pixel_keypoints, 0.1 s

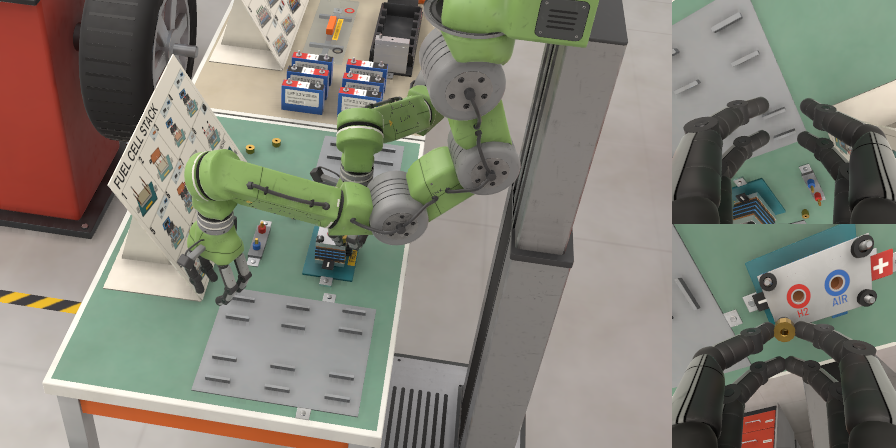R 29 28 1759, -5 74 67, 45 -59 67, 15, tips 18 -14 147, 18 16 147, -18 7 144, -18 -5 143. L -210 110 1628, -7 74 67, -83 -42 37, 28, tips 18 22 147, 18 -22 147, -18 -22 147, -18 22 146. Base. Camera 1296, 5 -74 -67

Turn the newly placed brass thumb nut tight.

R514451497506526501515520493t501510496i500486495m500495498r500505498 L380518500369582501392602499t500500501i500500500m500500500r500500500 B500500500
